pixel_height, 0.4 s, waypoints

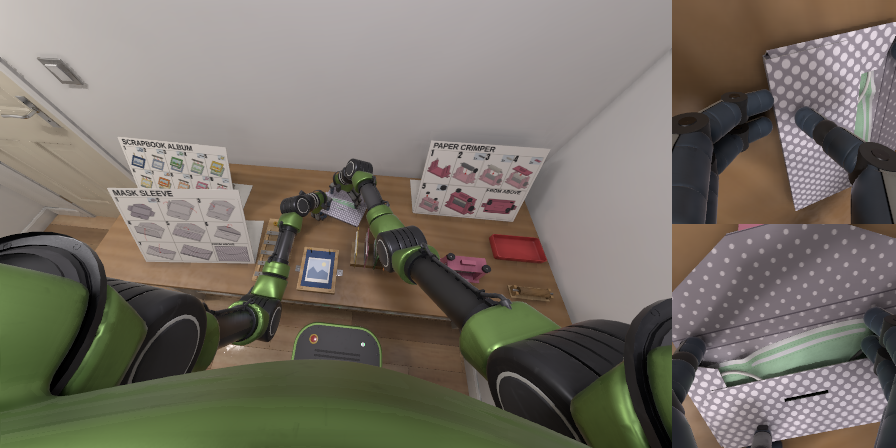R 39 809 598, 8 100 5, 83 -4 -55, 120, tips 0 -70 145, 12 66 147, -12 67 147. L -47 804 524, 20 95 25, 60 -32 73, 16, tips 0 17 145, 12 -16 147, -12 -16 147. Base. Head 6 60. Camera 826, 0 87 50, 100 0 0

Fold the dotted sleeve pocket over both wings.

R344197016500500501499t500506502i500501500m500506498 L324211017499500501498t500499500i500502499m500500500 B500500500
